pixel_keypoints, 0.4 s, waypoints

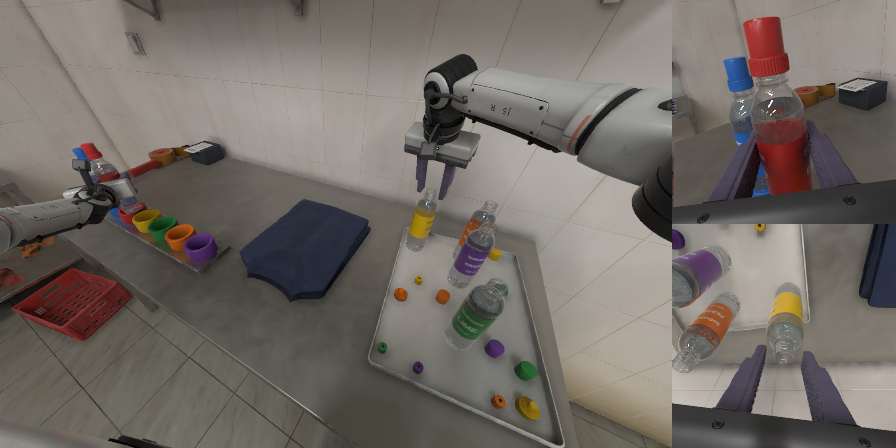R 241 -86 564, 24 53 82, -76 -42 49, 44. L -699 -143 708, -51 -41 75, 85 -33 40, 50. Base. Head 14 40. Camera 505, 0 -76 -64

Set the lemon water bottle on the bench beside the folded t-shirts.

R600395505606456505582443504 L275460526296438520273445527 B500500500 E501500
